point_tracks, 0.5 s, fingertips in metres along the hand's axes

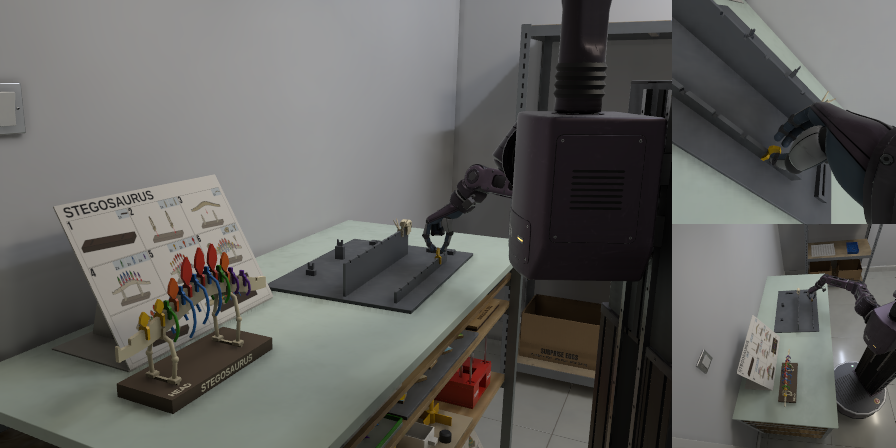R 255 57 1608, 0 98 22, -89 -10 44, 16, tips 13 25 105, 20 53 105, 5 53 106, -8 34 55, -18 33 50. Base. Camera 474, 0 -98 -22
0: (438.9, 198.6, 1.581)
1: (443.9, 246.6, 1.600)
2: (430.3, 245.0, 1.615)
3 thumb: (0.013, 0.025, 0.105)
4 index: (0.020, 0.053, 0.105)
5 middle: (0.005, 0.053, 0.106)
6 ring: (-0.008, 0.034, 0.055)
7 little: (-0.018, 0.033, 0.050)
base: (0.000, 0.000, 0.000)

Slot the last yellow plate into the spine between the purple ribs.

0: (438.9, 202.2, 1.583)
1: (443.5, 250.1, 1.602)
2: (430.6, 248.5, 1.617)
3 thumb: (0.013, 0.028, 0.105)
4 index: (0.020, 0.051, 0.105)
5 middle: (0.005, 0.050, 0.106)
